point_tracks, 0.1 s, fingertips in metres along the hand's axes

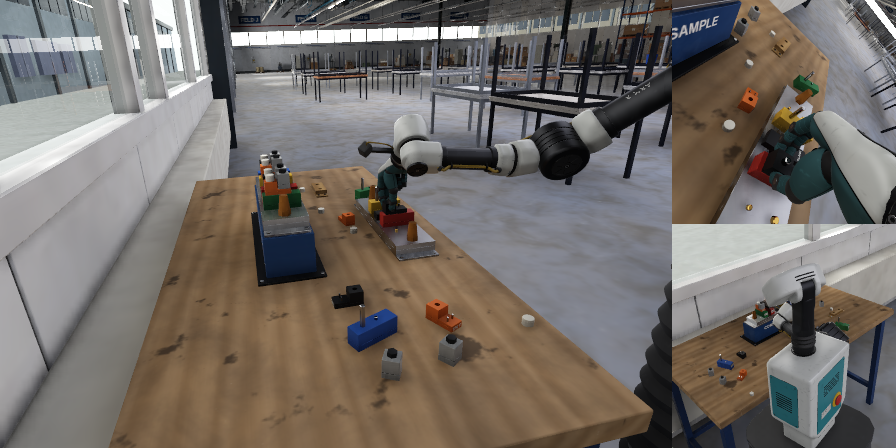R 137 -53 1076, 5 92 39, -22 -37 90, 22, tips 15 28 124, 24 65 125, 6 66 124, -10 43 56, -22 42 51. Base. Camera 1327, -4 -93 -37
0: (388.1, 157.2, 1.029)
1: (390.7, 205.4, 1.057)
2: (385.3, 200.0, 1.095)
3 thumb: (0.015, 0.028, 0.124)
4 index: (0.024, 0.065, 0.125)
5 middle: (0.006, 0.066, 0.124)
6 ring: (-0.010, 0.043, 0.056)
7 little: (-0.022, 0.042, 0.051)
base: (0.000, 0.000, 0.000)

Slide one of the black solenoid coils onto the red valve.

0: (387.8, 157.6, 1.030)
1: (389.7, 204.9, 1.063)
2: (386.0, 201.3, 1.090)
4 index: (0.024, 0.065, 0.126)
5 middle: (0.006, 0.065, 0.124)
6 ring: (-0.011, 0.042, 0.056)
7 little: (-0.021, 0.041, 0.051)
